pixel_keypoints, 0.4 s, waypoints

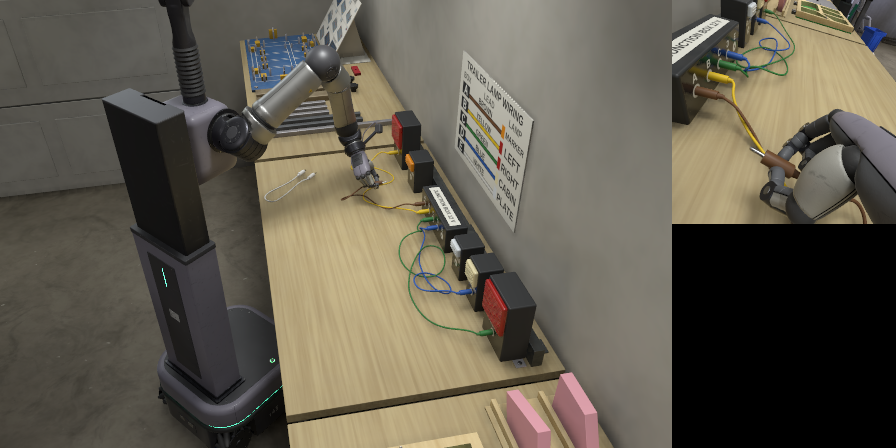R 125 -113 1803, 56 69 46, -14 62 -77, 1, tips 15 28 90, 16 46 91, 5 38 53, -9 36 47. Base. Camera 1845, -4 -81 -59

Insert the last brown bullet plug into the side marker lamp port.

R535395526554432531554435535t503519488i504482487m500500499r500500500 B500500500
